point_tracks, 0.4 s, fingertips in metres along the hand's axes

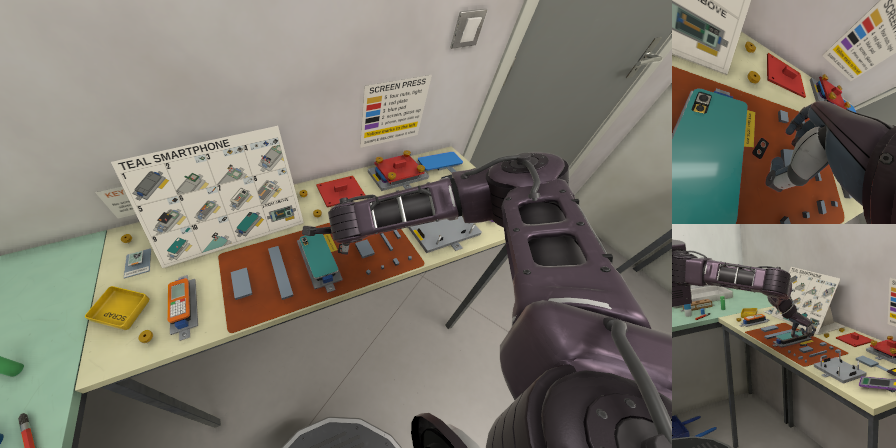R 27 41 689, 0 66 75, 17 -74 65, 23, tips 13 14 91, 13 64 92, 5 37 62, -8 34 56, -18 33 50. Base. Head -20 49. Camera 581, 0 -66 -75
0: (347.4, 205.0, 0.599)
1: (344.6, 246.8, 0.674)
2: (347.2, 233.1, 0.703)
3 thumb: (0.013, 0.014, 0.091)
4 index: (0.013, 0.064, 0.092)
5 middle: (0.005, 0.037, 0.062)
6 ring: (-0.008, 0.034, 0.056)
7 little: (-0.018, 0.033, 0.050)
base: (0.000, 0.000, 0.000)
head: (-0.352, 0.849)

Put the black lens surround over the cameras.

0: (342.3, 214.4, 0.623)
1: (340.2, 253.5, 0.699)
2: (342.8, 239.8, 0.727)
5 middle: (0.005, 0.037, 0.063)
7 little: (-0.018, 0.033, 0.051)
